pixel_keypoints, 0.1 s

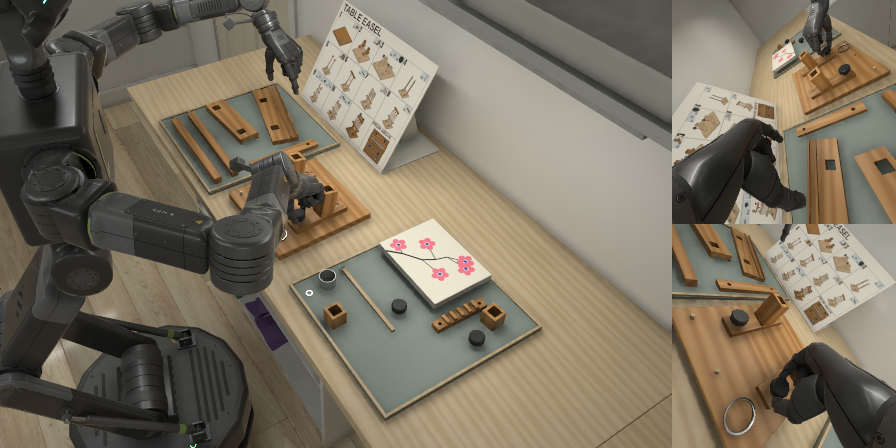R -83 -25 1392, 1 73 69, 45 -62 65, 15, tips 13 25 124, 17 67 125, 6 45 70, -10 41 62, -21 40 56. L -139 -371 1625, 0 72 70, -72 -48 50, 56, tips 15 2 124, 15 -95 125, 6 -44 74, -10 -40 66, -22 -39 60. Base. Camera 1887, 0 -71 -70

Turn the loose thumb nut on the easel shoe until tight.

R459420500460487501465476498t504499500i497501500m500500500r500500500l500500500 L444226500438282499455296501t501500500i500499500m500500501r500500500l501500500 B500500500
